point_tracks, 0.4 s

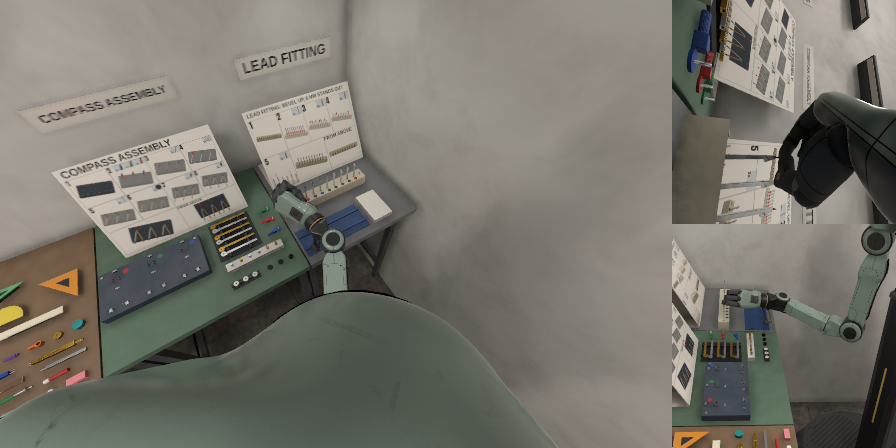R -162 -123 822, -16 -72 67, -88 -20 -43, 0, tips 21 49 129, 26 60 130, 8 53 85, -13 49 75. Base. Head 14 56. Camera 1532, 0 -56 -83
0: (288.5, 211.3, 0.741)
1: (290.1, 187.7, 0.826)
2: (284.4, 186.1, 0.818)
3: (0.021, 0.049, 0.129)
4: (0.026, 0.060, 0.130)
5: (0.008, 0.053, 0.085)
6: (-0.013, 0.049, 0.075)
base: (0.000, 0.000, 0.000)
head: (0.250, 0.980)

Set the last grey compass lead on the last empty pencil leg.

0: (288.9, 211.2, 0.744)
1: (290.5, 187.7, 0.829)
2: (284.9, 186.1, 0.821)
3: (0.023, 0.053, 0.127)
4: (0.026, 0.057, 0.129)
